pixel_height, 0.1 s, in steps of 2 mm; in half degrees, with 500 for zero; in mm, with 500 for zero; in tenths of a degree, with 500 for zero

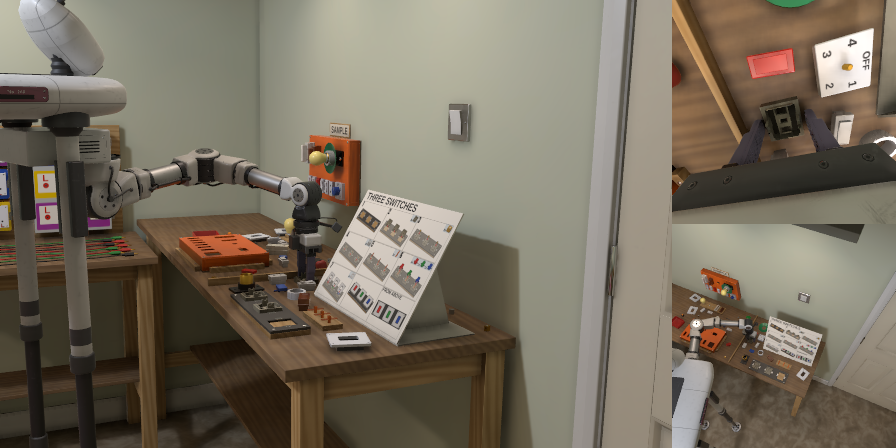R -75 478 1931, 0 100 0, 39 0 -92, 57. Base. Camera 1348, 0 17 99, 100 -1 0

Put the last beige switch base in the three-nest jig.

R305275435500500500481
